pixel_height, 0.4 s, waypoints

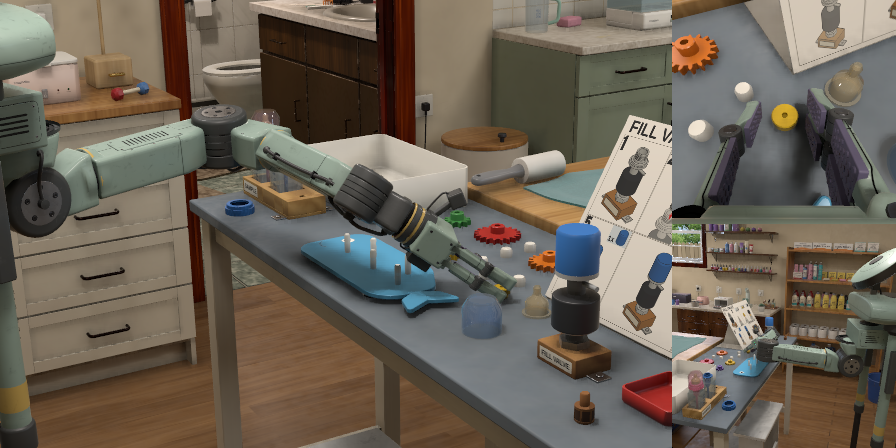R 225 613 1597, 81 59 2, 2 0 -100, 44. Base. Camera 642, -1 31 95, 100 3 0

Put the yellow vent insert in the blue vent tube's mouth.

R495279028500500500479 B500500500
